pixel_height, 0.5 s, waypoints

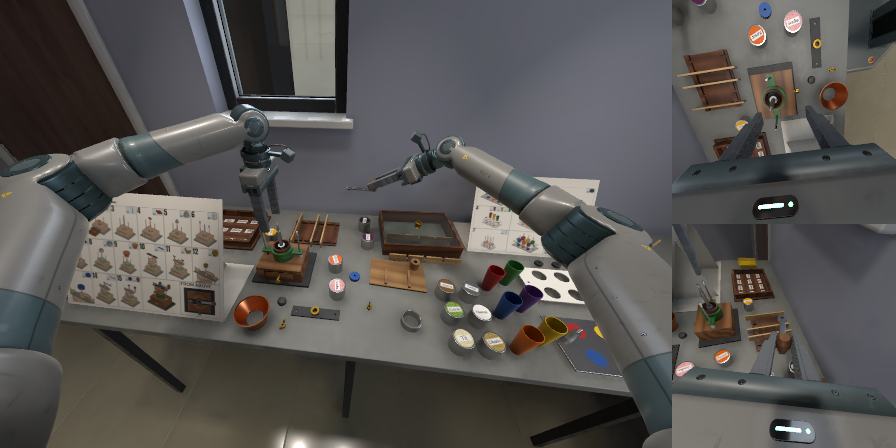R 131 371 701, -72 57 39, 48 0 88, 27. L -191 389 523, 0 100 -2, -11 -2 -99, 79. Base. Camera 641, 0 62 79, 100 0 0

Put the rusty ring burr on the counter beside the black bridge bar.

R373183270500500500473 L275217235502500500500 B500500500
